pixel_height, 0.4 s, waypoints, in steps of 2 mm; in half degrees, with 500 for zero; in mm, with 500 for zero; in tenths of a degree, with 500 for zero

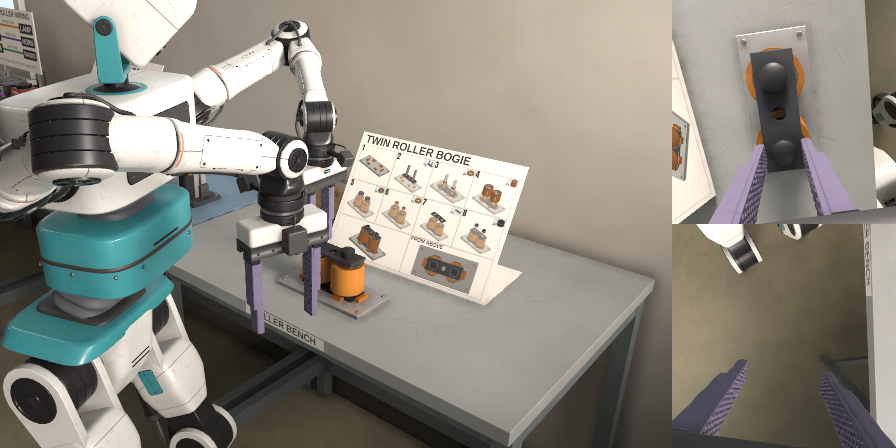R -74 551 909, 0 100 0, 83 0 56, 83. L -32 601 1308, 0 100 0, -65 0 -76, 40. Base. Camera 1519, 0 40 92, 100 -1 0

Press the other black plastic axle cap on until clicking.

L319212479500500500500 B500500500
